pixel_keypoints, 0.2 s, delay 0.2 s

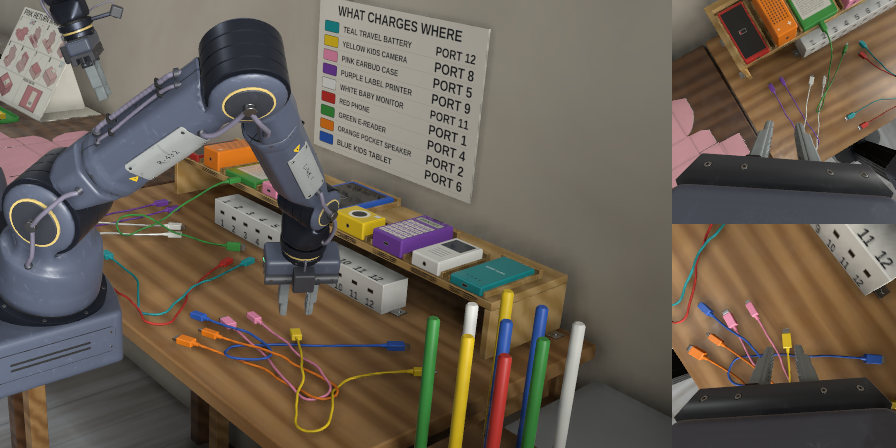R -63 129 1425, -11 73 67, 99 -1 17, 30. L -480 -272 1868, 29 88 37, 9 36 -93, 30. Base. Camera 696, 5 -93 -35

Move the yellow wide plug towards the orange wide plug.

R468571518448649517475647517 L245219500 B500500500
